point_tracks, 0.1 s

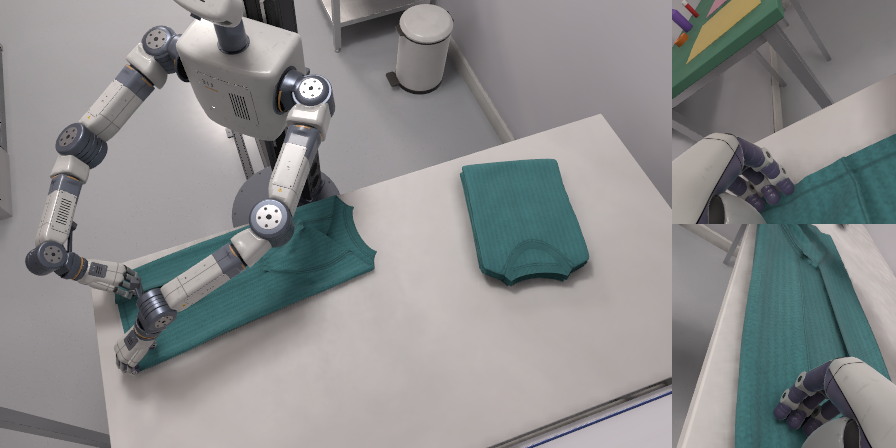R -572 159 1425, 5 46 88, 100 0 -5, 39, tips 15 19 125, 21 73 125, 4 73 125, -13 74 122, -28 76 110. L -491 324 1335, 2 47 88, 83 -50 25, 39, tips 15 -20 124, 21 -73 125, 4 -73 125, -13 -74 121, -27 -75 109. Base. Camera 1333, -4 -46 -89
0: (103.5, 264.3, 1.319)
1: (112.2, 281.8, 1.426)
2: (133.4, 281.9, 1.423)
3: (0.015, 0.019, 0.125)
4: (0.021, 0.073, 0.125)
5: (0.004, 0.073, 0.125)
6: (-0.013, 0.074, 0.122)
7: (-0.028, 0.076, 0.110)
10: (122.7, 337.8, 1.230)
11: (151.3, 344.6, 1.343)
12: (130.0, 357.6, 1.328)
13: (0.015, -0.020, 0.124)
14: (0.021, -0.073, 0.125)
15: (0.004, -0.073, 0.125)
16: (-0.013, -0.074, 0.121)
17: (-0.027, -0.075, 0.109)
base: (0.000, 0.000, 0.000)

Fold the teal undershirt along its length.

0: (105.0, 265.3, 1.321)
1: (115.3, 282.7, 1.429)
2: (133.4, 282.7, 1.426)
3: (0.015, 0.024, 0.125)
4: (0.021, 0.068, 0.125)
5: (0.004, 0.068, 0.125)
6: (-0.013, 0.069, 0.122)
7: (-0.028, 0.072, 0.110)
10: (124.4, 338.1, 1.233)
11: (151.6, 345.6, 1.345)
12: (133.1, 356.9, 1.333)
13: (0.015, -0.023, 0.124)
14: (0.021, -0.068, 0.125)
15: (0.004, -0.069, 0.125)
16: (-0.013, -0.069, 0.121)
17: (-0.027, -0.071, 0.109)
base: (0.000, 0.000, 0.001)
